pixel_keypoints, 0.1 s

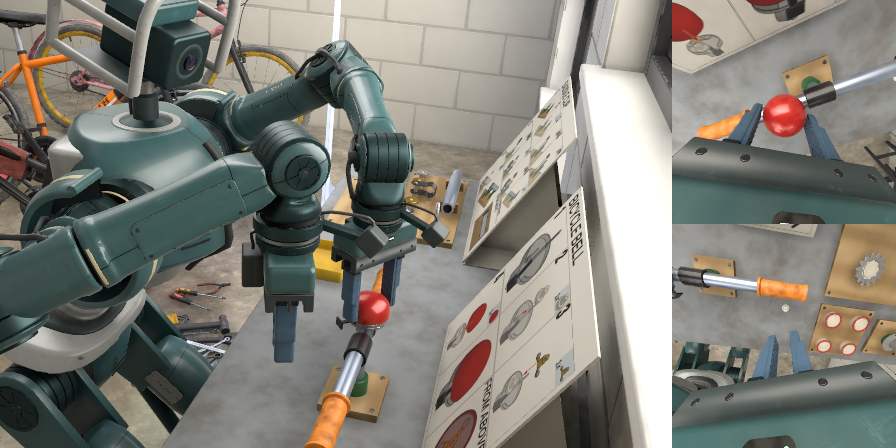R -56 126 822, -6 90 44, 12 44 -89, 18. L 45 107 1043, -6 90 42, -74 24 -62, 59. Base. Camera 656, 6 -90 -43

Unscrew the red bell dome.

L540497500515627505550606496 B500500500
